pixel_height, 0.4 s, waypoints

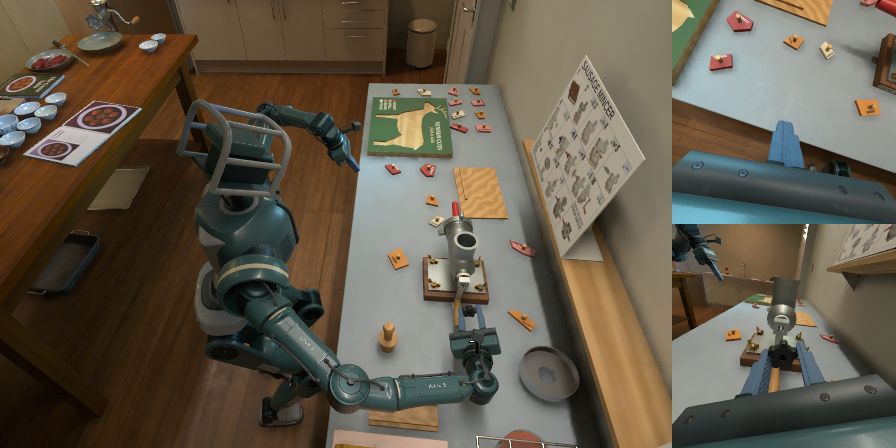R 300 979 594, 11 11 99, 93 -35 -7, 34. L 23 938 1147, 50 87 0, 1 0 -100, 0. Base. Camera 1118, -4 73 69, 100 5 0

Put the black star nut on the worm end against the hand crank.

R469312117511500501491 L355167180500500500501 B500500500
